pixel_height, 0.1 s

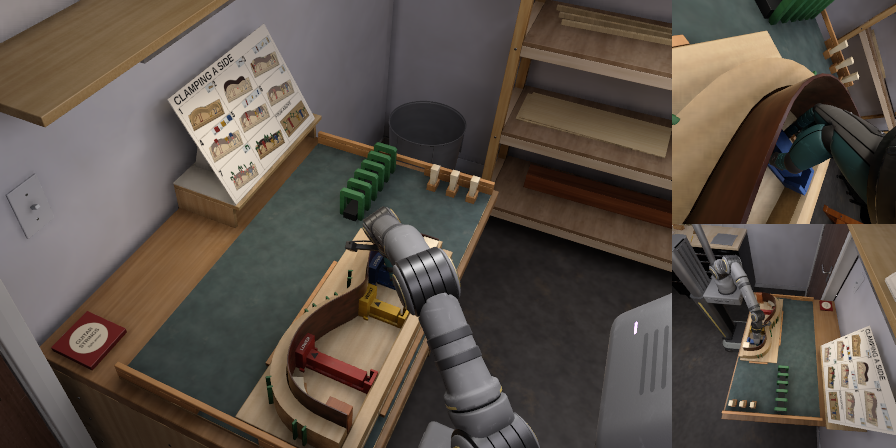R 146 1058 924, 9 96 -28, 41 22 89, 10, tips 12 24 104, 13 54 105, 6 38 53. Base. Camera 1105, 0 69 72, 100 -1 0

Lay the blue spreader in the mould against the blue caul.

R396277043512501494490t503520493i503482493m500499501 B500500500
